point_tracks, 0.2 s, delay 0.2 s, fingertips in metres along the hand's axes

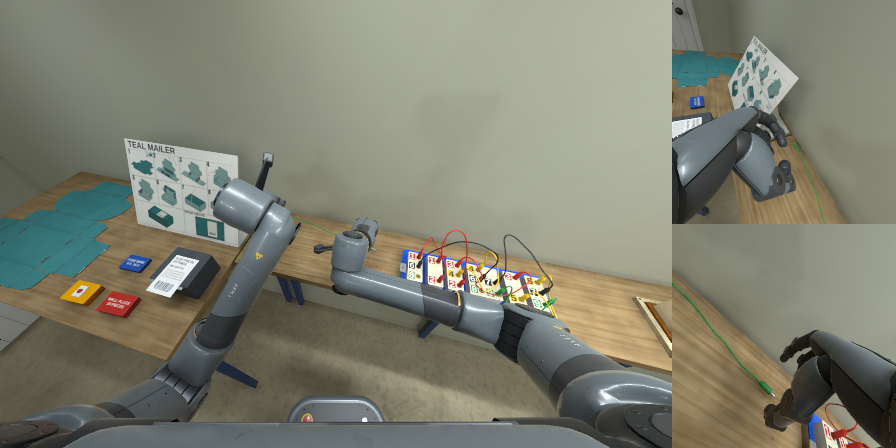R 87 54 697, 24 47 85, 26 -87 41, 45, tips 17 5 122, 27 89 124, 6 44 75, -13 40 66. L -162 -62 581, 41 3 91, 89 21 -41, 9, tips 17 -28 107, 26 -64 109, 6 -44 75, -13 -40 67. Base. Head 0 48. Camera 623, 0 -67 -74
0: (357.0, 222.1, 0.595)
1: (360.7, 250.1, 0.683)
2: (365.1, 231.1, 0.710)
3 thumb: (0.017, 0.005, 0.122)
4 index: (0.027, 0.089, 0.124)
5 middle: (0.006, 0.044, 0.075)
6 ring: (-0.013, 0.040, 0.066)
10: (234.9, 191.9, 0.472)
11: (277.1, 200.2, 0.575)
12: (268.4, 198.3, 0.587)
13 thumb: (0.017, -0.028, 0.107)
14 index: (0.026, -0.064, 0.109)
15 middle: (0.006, -0.044, 0.075)
16 ring: (-0.013, -0.040, 0.067)
base: (0.000, 0.000, 0.000)
head: (-0.001, 0.836)

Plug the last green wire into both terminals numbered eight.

0: (354.5, 207.4, 0.625)
1: (368.9, 237.8, 0.691)
2: (372.5, 227.4, 0.710)
3 thumb: (0.017, 0.023, 0.108)
4 index: (0.026, 0.070, 0.109)
10: (234.5, 194.8, 0.472)
11: (276.7, 202.6, 0.576)
12: (268.1, 200.7, 0.588)
14 index: (0.025, -0.064, 0.109)
16 ring: (-0.013, -0.040, 0.066)
